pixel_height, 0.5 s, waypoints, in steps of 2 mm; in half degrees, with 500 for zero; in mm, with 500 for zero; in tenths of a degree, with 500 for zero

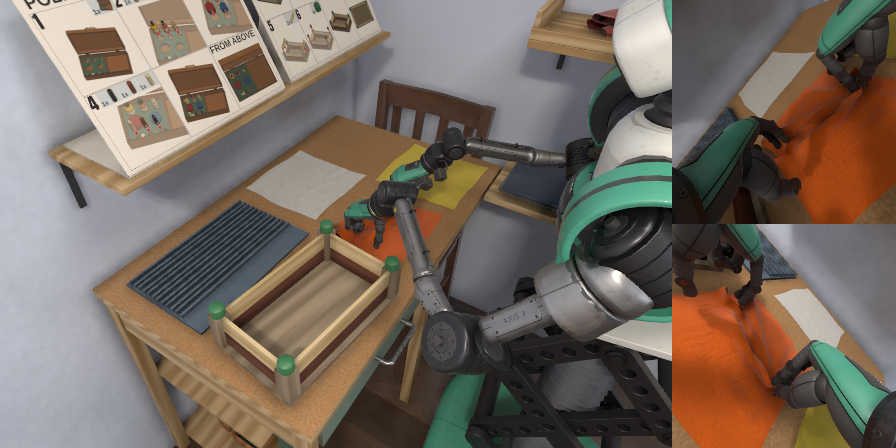R 177 768 980, 0 100 0, -97 0 26, 0, tips 15 37 125, 24 47 125, 7 51 127, -10 43 56, -22 42 51. L 75 753 838, 1 100 -1, 58 -2 -82, 55, tips 15 -12 125, 23 -84 125, 6 -81 125, -10 -40 66, -21 -39 59. Base. Camera 1585, 0 65 76, 100 0 0

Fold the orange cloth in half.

R401204407500500500500t506544476i492480490m497478486r500500500l500500500 L366231422500500500497t500500500i500503500m500501500r500500500l500499500 B500500500
